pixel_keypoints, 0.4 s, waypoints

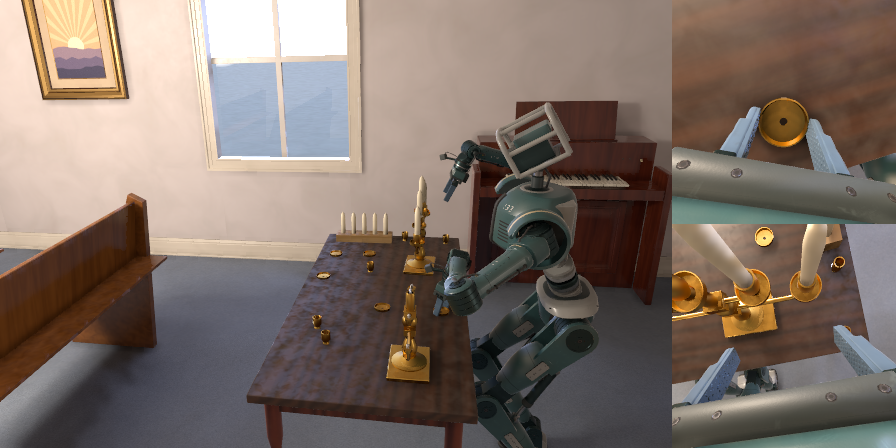R 461 -124 2197, -38 84 39, 18 -34 92, 110. L 366 293 1833, -17 86 49, 65 -28 71, 54. Base. Camera 930, -3 -94 -34

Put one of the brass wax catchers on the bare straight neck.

R622416500 L613569487608606486599616489 B500500500
